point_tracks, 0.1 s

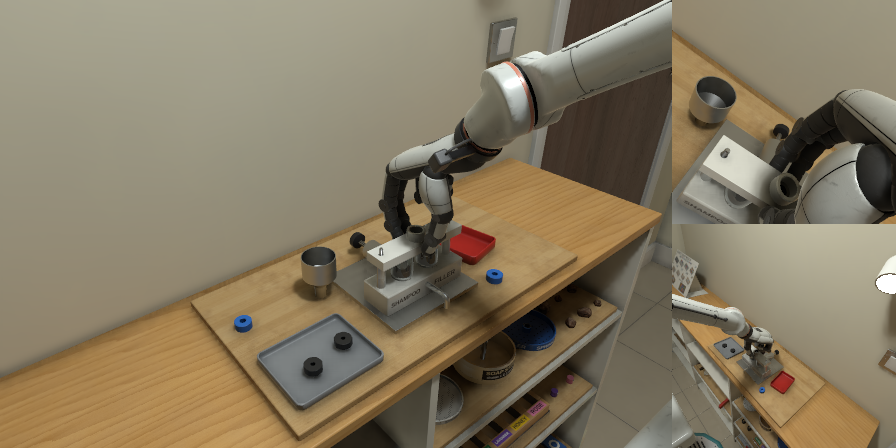R 127 21 824, 3 85 53, -59 -41 69, 34, tips 21 39 176, 33 95 178, 9 95 178, -14 57 88, -30 57 79. Base. Camera 577, -4 -85 -52
0: (419.0, 167.9, 0.761)
1: (427.1, 243.5, 0.805)
2: (403.2, 228.9, 0.843)
3: (0.021, 0.039, 0.176)
4: (0.033, 0.095, 0.178)
5: (0.009, 0.095, 0.178)
6: (-0.014, 0.057, 0.088)
7: (-0.030, 0.057, 0.079)
base: (0.000, 0.000, 0.000)

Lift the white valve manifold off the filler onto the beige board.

0: (419.2, 165.5, 0.760)
1: (423.9, 239.4, 0.809)
2: (406.5, 228.8, 0.837)
3: (0.023, 0.063, 0.170)
4: (0.032, 0.083, 0.175)
5: (0.009, 0.082, 0.174)
6: (-0.014, 0.058, 0.084)
7: (-0.030, 0.058, 0.076)
